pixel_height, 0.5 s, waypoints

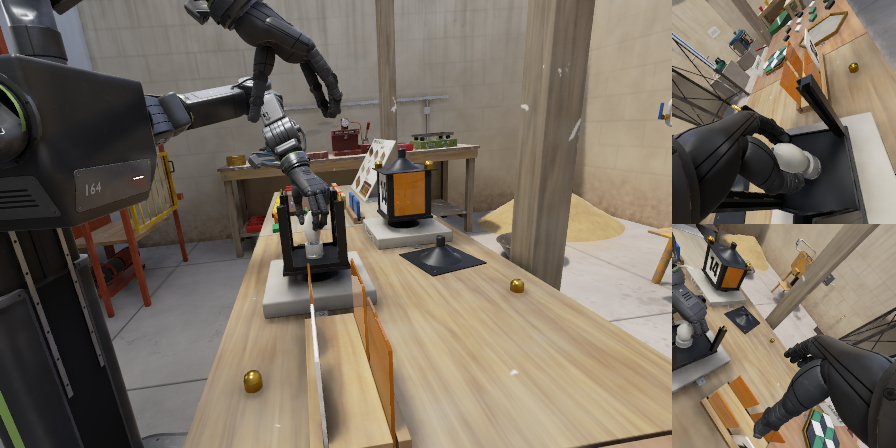R -54 -24 449, 0 100 0, 91 0 41, 81, tips 13 -10 103, 18 89 104, 3 90 105, -11 90 102, -24 88 86. L -71 187 679, -2 100 1, -64 -2 77, 43, tips 13 -12 104, 20 -68 105, 6 -68 105, -8 -34 53, -19 -33 47. Base. Camera 339, -2 28 96, 100 8 0

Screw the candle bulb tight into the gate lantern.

R292111363500500500500t500500500 L310220154500366499489t499495500i500506500m500505500r500500502l501500503 B500500500
